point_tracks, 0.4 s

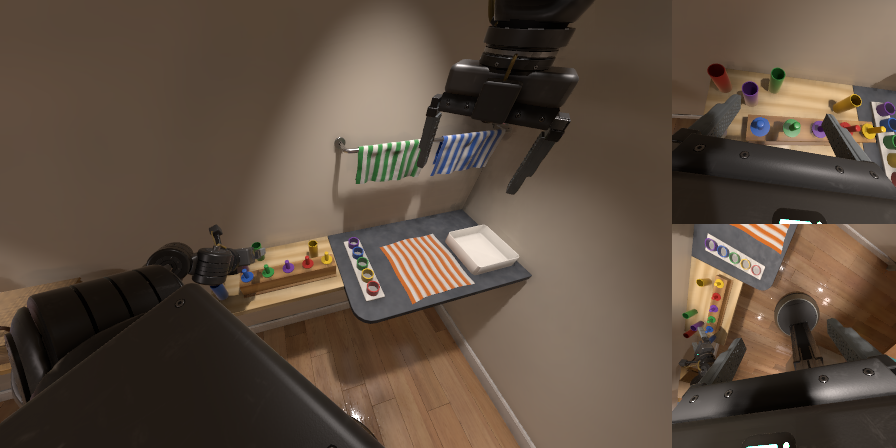R 183 -77 315, 0 72 69, 82 39 -41, 110. L -299 96 730, -5 -1 100, 99 -12 5, 110. Base. Head 35 44. Camera 780, 0 -72 -69
0: (511.0, 65.6, 0.233)
1: (419.6, 156.2, 0.342)
2: (518.3, 183.4, 0.289)
10: (227.5, 258.6, 0.610)
11: (263.4, 250.0, 0.733)
12: (223.0, 254.9, 0.727)
base: (0.000, 0.000, 0.000)
head: (0.603, 0.761)

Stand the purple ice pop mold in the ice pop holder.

0: (510.9, 65.8, 0.233)
1: (419.6, 156.3, 0.342)
2: (518.2, 183.4, 0.289)
10: (226.9, 260.5, 0.610)
11: (262.3, 251.6, 0.734)
12: (221.7, 256.8, 0.726)
